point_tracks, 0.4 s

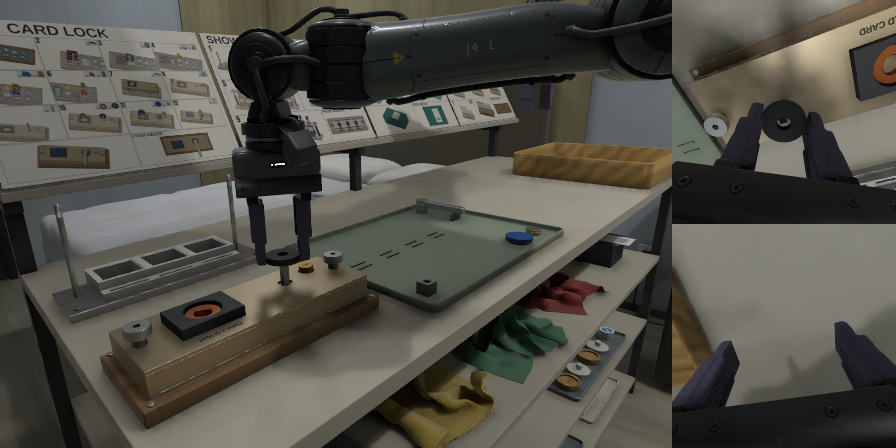R 495 -293 1074, 3 96 29, -73 22 -65, 94. L -65 31 524, 3 96 29, -97 10 -21, 40. Base. Camera 271, -3 -96 -29
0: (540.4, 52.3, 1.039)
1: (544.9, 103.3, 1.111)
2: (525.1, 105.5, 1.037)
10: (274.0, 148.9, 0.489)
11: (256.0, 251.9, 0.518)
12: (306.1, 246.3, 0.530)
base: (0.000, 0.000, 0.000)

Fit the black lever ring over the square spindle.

10: (275.4, 168.3, 0.496)
11: (260.9, 268.5, 0.525)
12: (303.7, 263.5, 0.536)
